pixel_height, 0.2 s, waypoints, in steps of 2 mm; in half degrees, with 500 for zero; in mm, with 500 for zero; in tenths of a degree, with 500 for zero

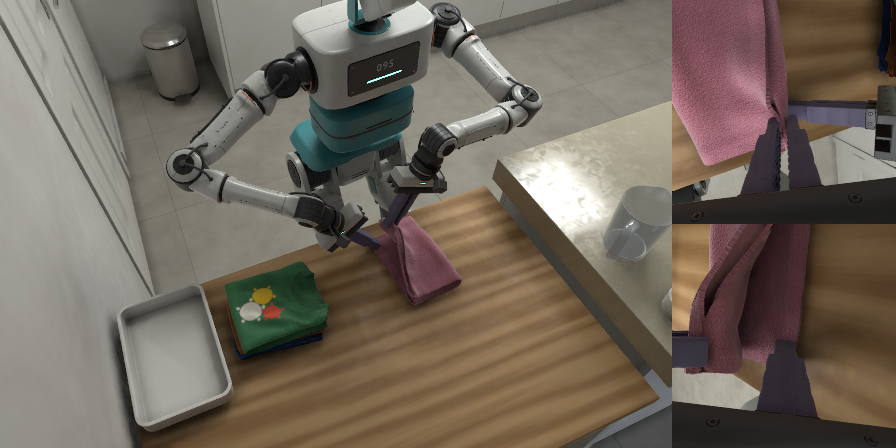R 79 1133 846, 62 76 20, -70 65 -30, 0. L 120 1057 858, -37 91 -16, -84 -40 -35, 8. Base. Camera 1952, -2 78 63, 100 2 0

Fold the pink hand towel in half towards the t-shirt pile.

R373243408500500500500 L389221447500500500497
